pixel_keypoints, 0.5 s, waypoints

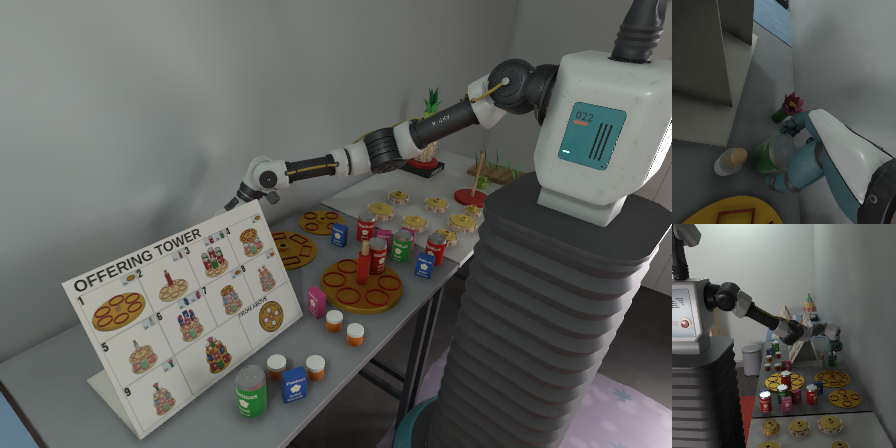R -279 63 1148, -5 86 50, -85 22 -47, 68, tips 15 5 125, 24 88 126, 6 88 125, -10 40 66, -22 40 60. Base. Camera 721, 6 -86 -50

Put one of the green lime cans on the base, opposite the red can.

R392473500409527498381538502t500506500i500493500m500493500r500500500l500500499 B500500500
